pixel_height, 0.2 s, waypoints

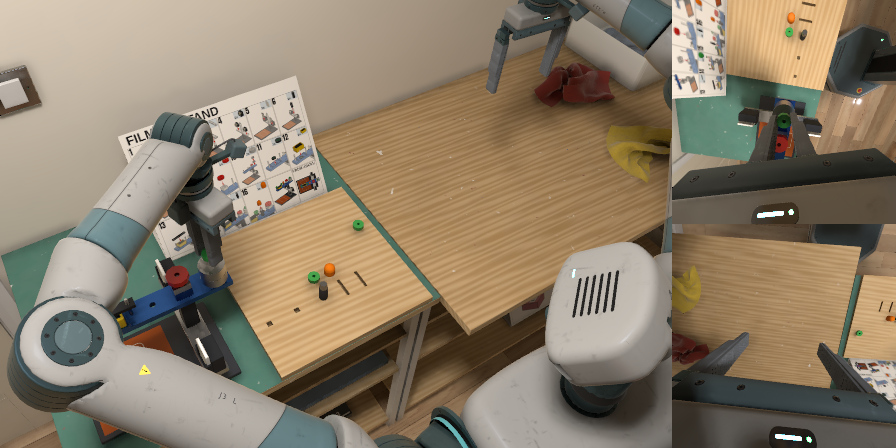R 400 775 1062, 0 100 0, -90 0 -44, 128. L -203 840 640, 0 100 0, 76 0 -65, 24. Camera 1123, 1 76 64, 100 -2 0

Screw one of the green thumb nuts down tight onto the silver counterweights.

R518076348500500500500 L209255274500499500476
